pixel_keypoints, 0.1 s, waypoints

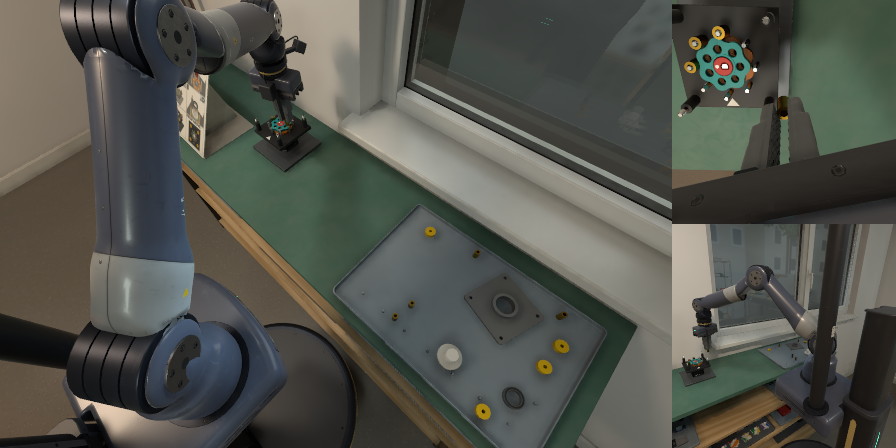R -127 -272 789, 8 51 85, 90 33 -29, 10. Base. Camera 691, -7 -51 -86

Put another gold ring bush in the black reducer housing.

R414255540426318533432322537 B501500500
